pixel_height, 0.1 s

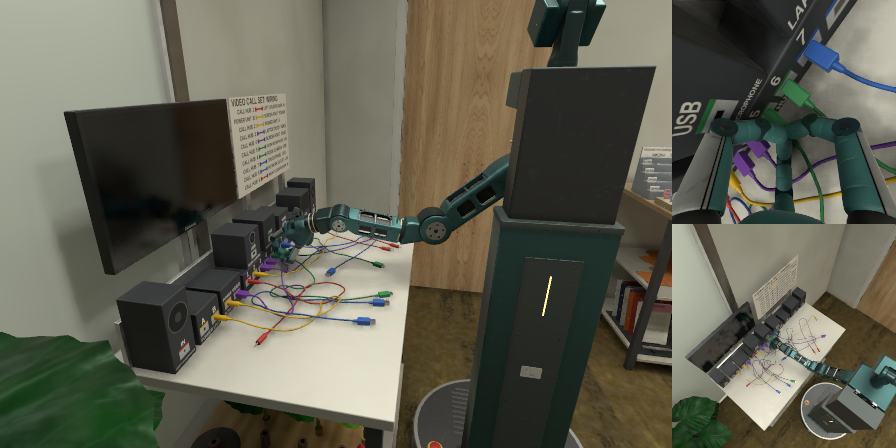R -179 507 1070, -56 80 19, 80 59 -12, 1, tips 0 -5 133, 9 5 137, -9 5 137. Base. Camera 535, 0 35 94, 100 1 0

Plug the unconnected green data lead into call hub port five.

R277255030500500501504t500510492i480488481m520488481 B500500500
